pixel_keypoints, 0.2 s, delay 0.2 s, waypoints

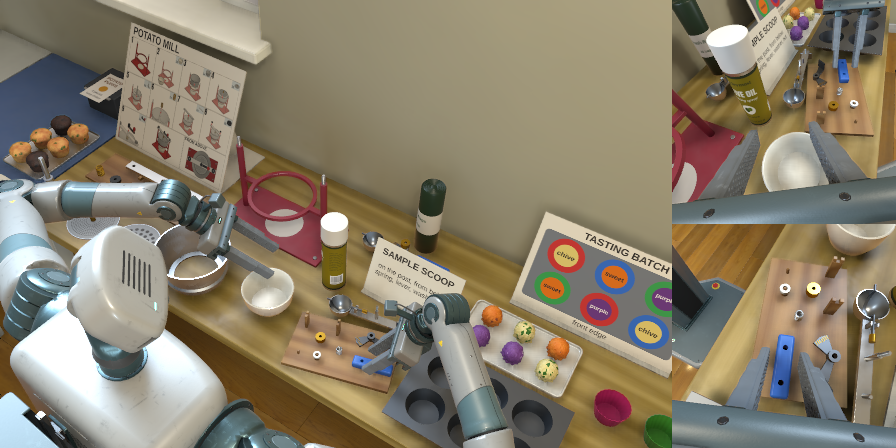R 78 291 1483, -50 48 72, 30 -68 67, 39. L -149 80 1550, 76 50 42, -9 72 -69, 68. Base. Camera 1317, 1 -69 -72

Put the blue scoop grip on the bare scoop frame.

R566675506531721506539688506 L390512500 B500500500
